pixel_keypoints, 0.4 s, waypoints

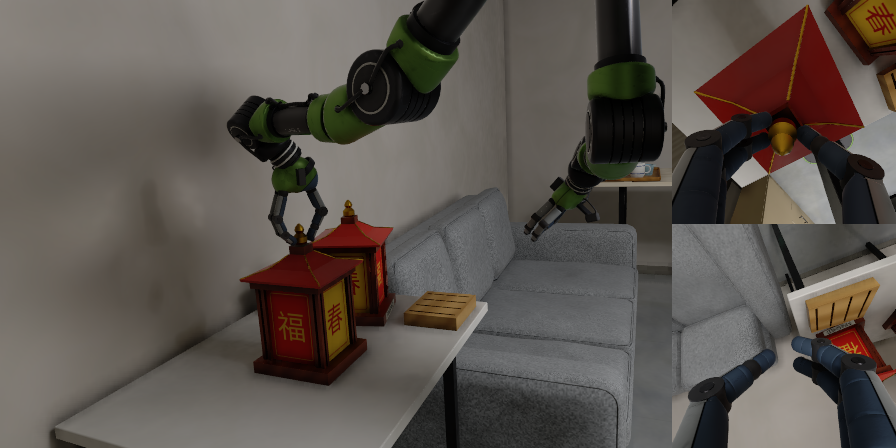R 473 19 1359, -50 73 46, -63 5 -77, 16, tips 0 -17 145, 12 16 147, -12 16 147. L -70 21 1125, 8 98 19, 91 -15 38, 24, tips 0 21 146, 12 -20 146, -12 -20 147. Base. Camera 1299, -8 -98 -19

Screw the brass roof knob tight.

R732454500699510498695511502t500500500i500500500m500500500 L457424500467510513459519487t500500500i500499500m500498500 B500500500
